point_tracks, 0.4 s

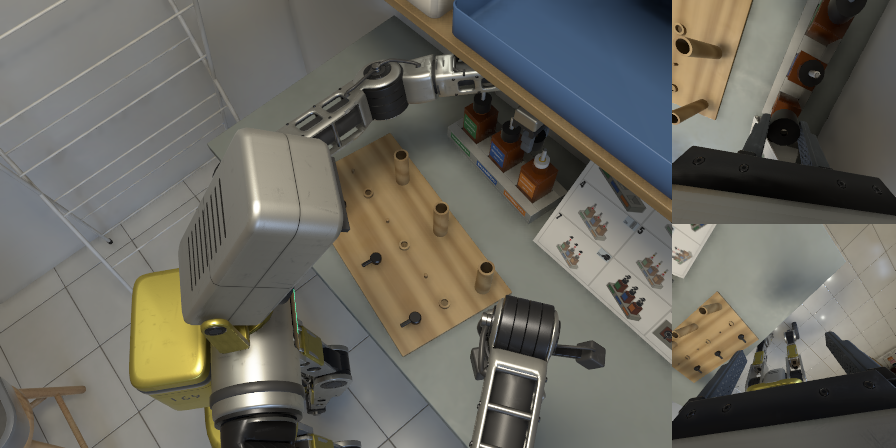R 222 206 817, 13 46 88, 12 87 -48, 110. L 382 -165 1177, 12 47 87, 73 -64 25, 38. Base. Camera 2049, -13 -47 -88
0: (512.1, 352.0, 0.712)
1: (489.3, 330.8, 0.848)
2: (513.7, 427.4, 0.786)
10: (545.4, 96.6, 1.072)
11: (543.6, 128.2, 1.184)
12: (524.1, 146.4, 1.170)
base: (0.000, 0.000, 0.000)

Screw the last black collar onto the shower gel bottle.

0: (512.0, 351.8, 0.712)
1: (489.1, 330.6, 0.848)
2: (513.6, 427.2, 0.786)
10: (548.9, 95.2, 1.070)
11: (544.2, 128.6, 1.180)
12: (530.7, 143.2, 1.169)
